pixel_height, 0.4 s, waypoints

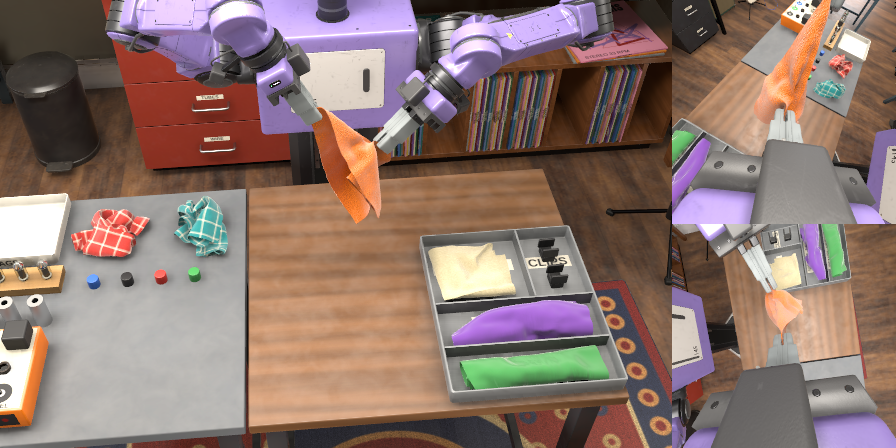R -58 778 990, 47 88 3, 8 -1 -100, 2. L 63 864 1017, -71 63 -33, -42 -1 91, 3. Base. Camera 1177, -2 72 69, 100 2 0

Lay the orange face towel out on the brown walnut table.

R308111402500500505501 L381144308500501501501 B500500500
